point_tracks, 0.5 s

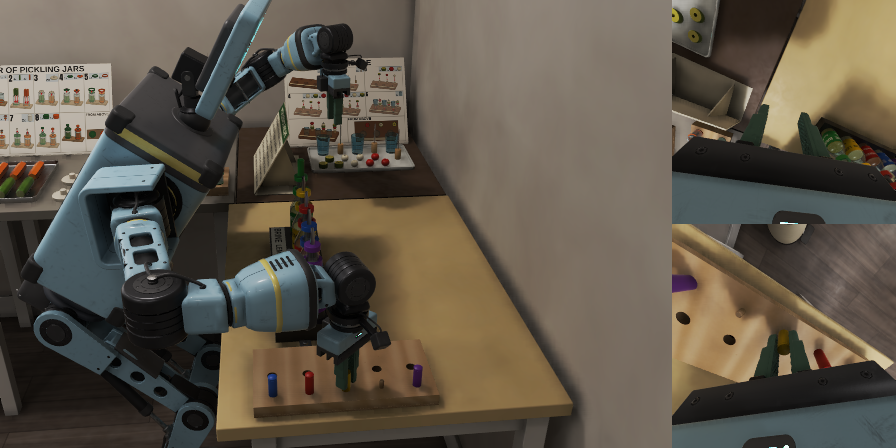R 18 274 1237, -2 89 46, -62 35 -70, 15. L -4 -286 1865, -1 89 45, 33 43 -84, 42. Base. Camera 861, 1 -89 -46
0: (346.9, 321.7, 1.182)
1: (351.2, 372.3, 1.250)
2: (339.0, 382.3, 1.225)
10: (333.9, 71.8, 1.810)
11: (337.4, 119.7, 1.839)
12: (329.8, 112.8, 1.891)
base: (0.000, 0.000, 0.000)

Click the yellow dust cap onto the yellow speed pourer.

0: (345.9, 295.2, 1.173)
1: (347.8, 349.6, 1.235)
2: (340.7, 355.1, 1.221)
10: (333.9, 71.8, 1.810)
11: (337.5, 119.7, 1.838)
12: (329.9, 112.7, 1.890)
